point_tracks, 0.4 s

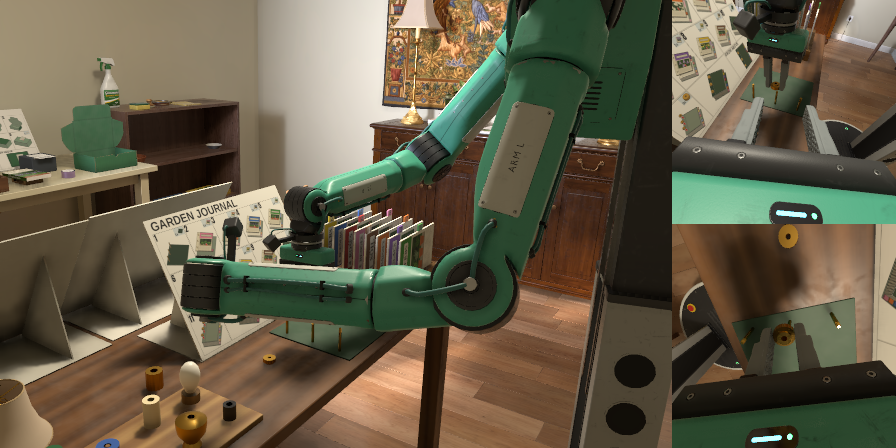R -59 166 1233, 0 99 17, -81 -10 58, 24. L -110 108 1037, 34 10 93, 92 15 -35, 46. Base. Camera 612, 3 -96 -29
0: (305.9, 246.4, 1.213)
1: (314.8, 305.0, 1.220)
2: (298.3, 301.3, 1.246)
10: (237.5, 285.1, 0.925)
11: (288.6, 288.8, 1.026)
12: (255.0, 281.7, 1.049)
base: (0.000, 0.000, 0.000)

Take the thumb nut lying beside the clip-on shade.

0: (305.3, 229.0, 1.232)
1: (311.1, 287.1, 1.215)
2: (304.6, 287.3, 1.229)
10: (237.5, 284.8, 0.925)
11: (288.7, 288.7, 1.026)
12: (255.0, 281.6, 1.049)
